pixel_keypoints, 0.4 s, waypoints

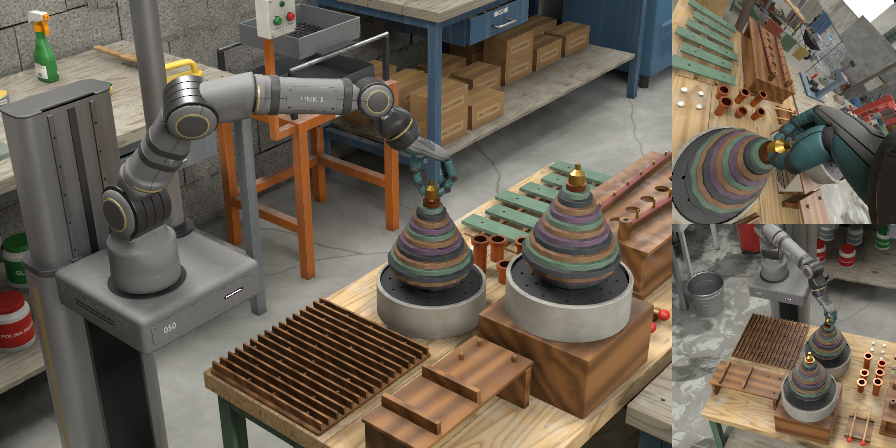R 173 -63 1872, 3 89 46, 100 -6 5, 17, tips 13 26 104, 20 54 105, 6 56 105. Base. Camera 1089, -4 -88 -47

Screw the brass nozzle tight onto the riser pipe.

R594356499589444504598449495t501519493i499491497m500491496 B501499500
